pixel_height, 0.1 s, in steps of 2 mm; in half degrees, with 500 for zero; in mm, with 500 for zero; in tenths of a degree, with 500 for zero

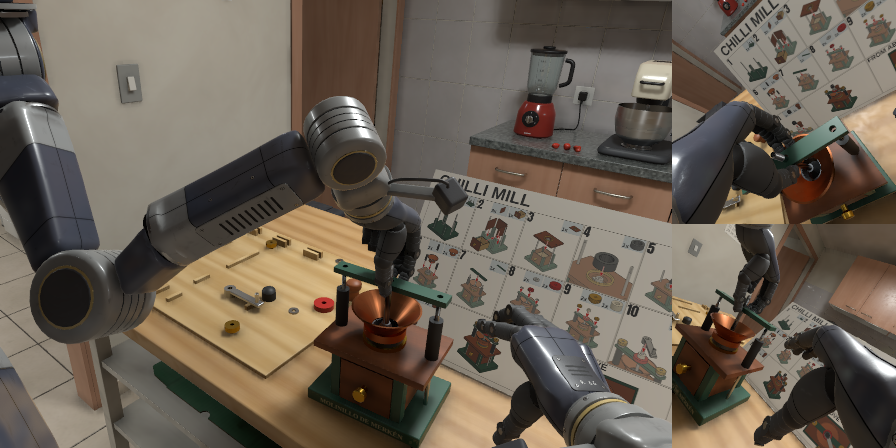R 184 358 416, -17 75 64, 1 -64 76, 96, tips 15 -12 123, 21 106 124, 4 106 125, -13 107 122, -28 104 102. L 83 319 551, 0 100 4, -52 3 -85, 17, tips 15 -30 124, 24 -62 125, 7 -62 125, -10 -43 56, -22 -42 51. Base. Camera 1392, 1 40 92, 100 -3 0

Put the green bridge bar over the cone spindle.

R495378517500500500500 L391282535500500500485t502484495i499509497m499509497r500500500l501501501 B500500500
